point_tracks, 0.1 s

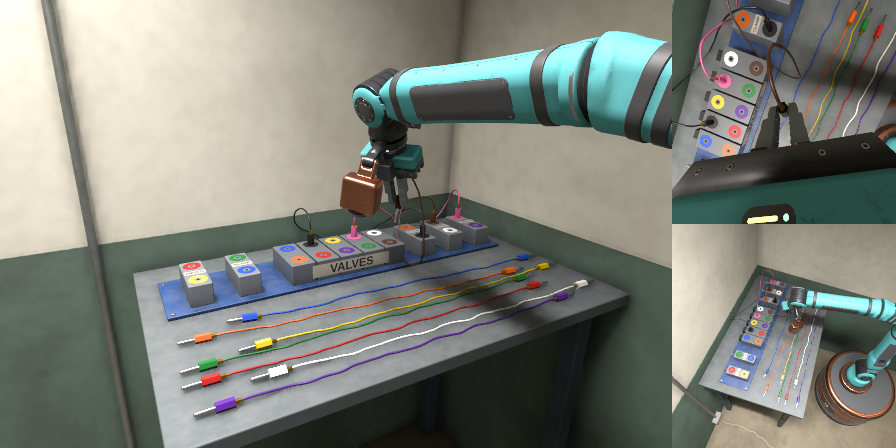R 128 -53 921, 21 74 64, 87 16 -47, 14. Base. Camera 452, 0 -95 -32
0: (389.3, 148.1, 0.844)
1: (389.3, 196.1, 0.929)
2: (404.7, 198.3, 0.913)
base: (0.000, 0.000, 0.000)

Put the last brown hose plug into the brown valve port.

0: (384.7, 146.1, 0.894)
1: (389.4, 185.5, 0.989)
2: (398.1, 186.5, 0.981)
